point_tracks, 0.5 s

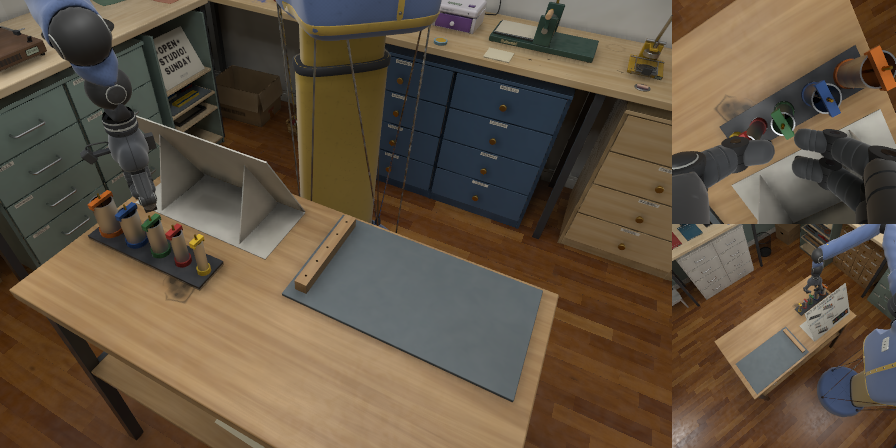R -411 -53 1014, -2 72 69, -48 -61 63, 18, tips 0 -21 159, 15 19 160, -15 19 160. Base. Camera 853, 3 -72 -70
0: (130.2, 152.8, 0.932)
1: (147.9, 203.6, 1.002)
2: (143.9, 193.5, 1.026)
3: (0.000, -0.021, 0.159)
4: (0.015, 0.019, 0.160)
5: (-0.015, 0.019, 0.160)
base: (0.000, 0.000, 0.000)

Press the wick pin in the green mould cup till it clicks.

0: (130.2, 152.6, 0.932)
1: (146.9, 201.0, 1.008)
2: (144.8, 195.7, 1.021)
3: (0.000, -0.009, 0.166)
4: (0.015, 0.007, 0.164)
5: (-0.015, 0.014, 0.165)
